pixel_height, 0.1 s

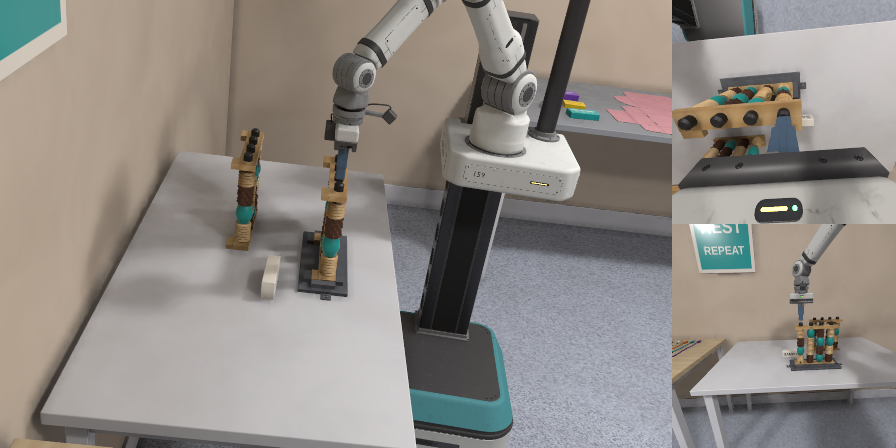R 89 636 1478, 0 100 0, 0 0 -100, 0. Base. Camera 916, 6 46 89, 99 -12 0

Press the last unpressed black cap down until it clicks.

R344168290500500500540 B500500500
